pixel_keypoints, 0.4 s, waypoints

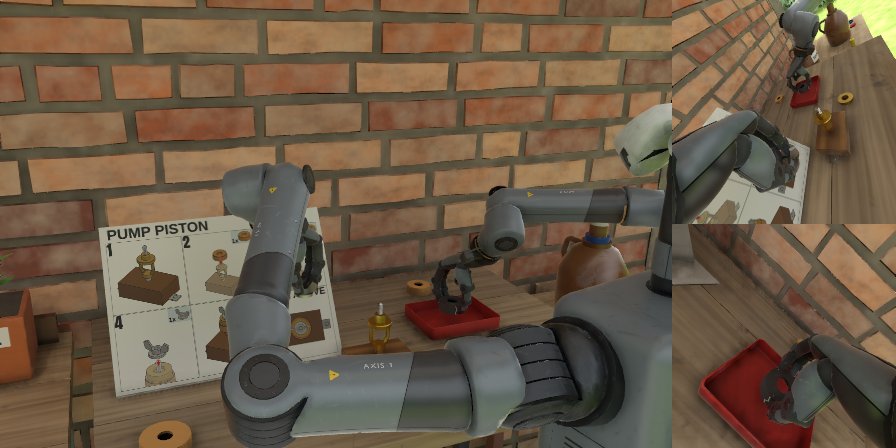R 252 164 1341, -3 94 34, -51 -31 80, 49, tips 17 14 123, 26 79 125, 6 80 124, -13 42 57. L -55 104 1070, 2 94 33, -52 29 -80, 12, tips 16 -33 123, 25 -61 124, 6 -61 124, -14 -43 56. Camera 1425, 1 -96 -29

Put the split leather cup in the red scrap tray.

R620540502622623507606608497t502518498i499491499m500491498r500500499 L464490500464591505470585496t501491498i499506498m500504498r500500500
